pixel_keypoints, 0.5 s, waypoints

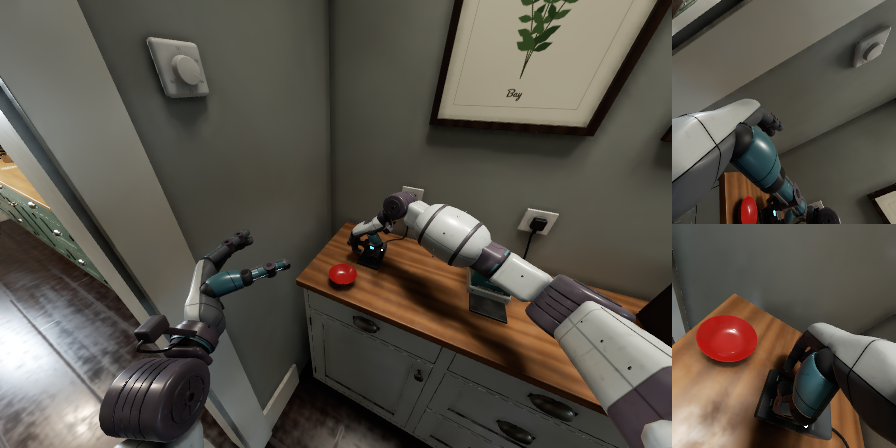R 110 115 859, 7 86 50, -84 -22 49, 9, tips 24 37 134, 26 79 136, 9 54 92. L -156 55 463, 67 -46 58, 74 33 -59, 119, tips 21 13 152, 30 -130 154, 6 -130 154. Camera 607, 0 -84 -54

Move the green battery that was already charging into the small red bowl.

R526514521531554516522550523t500500500i500500500m500500500 L365592500
